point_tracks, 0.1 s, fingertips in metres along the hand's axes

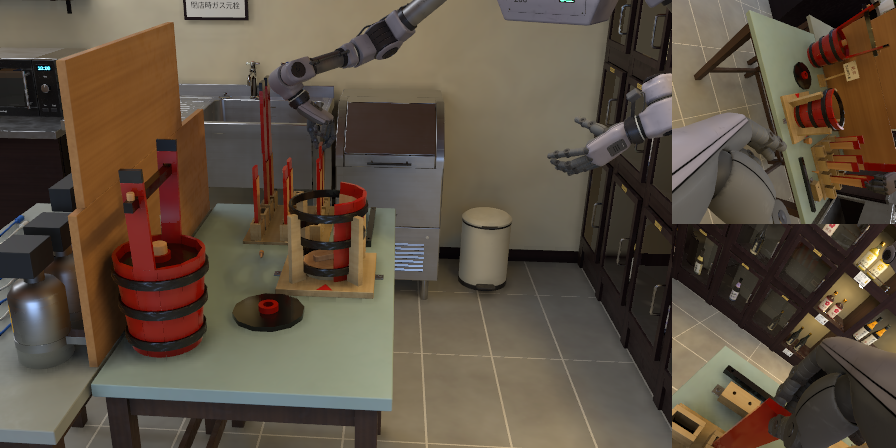R -45 -235 2134, 0 93 37, 100 4 -8, 3, tips 15 37 124, 21 55 125, 5 56 124, -12 41 58, -27 38 53. L 543 -199 1690, -59 -22 78, 56 -80 20, 96, tips 15 12 123, 26 -105 124, 5 -106 125, -16 -106 122, -40 -102 103. Base. Camera 795, 0 -93 -37
0: (319.9, 103.8, 2.090)
1: (316.1, 143.8, 2.135)
2: (323.9, 144.0, 2.133)
3 thumb: (0.015, 0.037, 0.124)
4 index: (0.021, 0.055, 0.125)
5 middle: (0.005, 0.056, 0.124)
6 ring: (-0.012, 0.041, 0.058)
7 little: (-0.027, 0.038, 0.053)
10: (611.1, 145.1, 1.596)
11: (578.1, 119.4, 1.701)
12: (553.4, 157.7, 1.678)
13 thumb: (0.015, 0.012, 0.123)
14 index: (0.026, -0.105, 0.124)
15 middle: (0.005, -0.106, 0.125)
16 ring: (-0.016, -0.106, 0.122)
17 little: (-0.040, -0.102, 0.103)
base: (0.000, 0.000, 0.000)

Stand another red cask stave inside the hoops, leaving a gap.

0: (324.5, 91.4, 2.067)
1: (321.7, 132.1, 2.112)
2: (328.4, 132.3, 2.109)
3 thumb: (0.021, 0.072, 0.104)
4 index: (0.019, 0.035, 0.115)
5 middle: (0.005, 0.038, 0.114)
6 ring: (-0.012, 0.042, 0.056)
7 little: (-0.027, 0.039, 0.051)
10: (611.0, 145.1, 1.596)
11: (578.0, 119.4, 1.702)
12: (553.4, 157.7, 1.678)
